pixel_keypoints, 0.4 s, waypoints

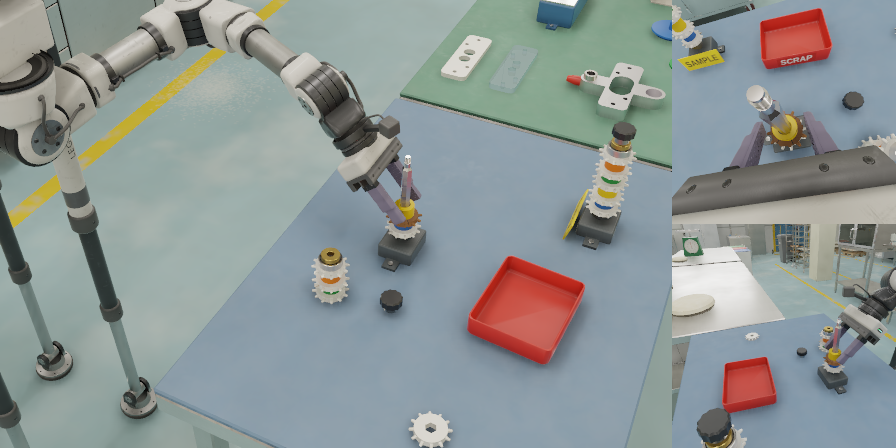R 110 -31 1302, 58 77 27, -46 58 -67, 54. Camera 936, 0 -75 -66

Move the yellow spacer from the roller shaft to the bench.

R524382500570465486565475514
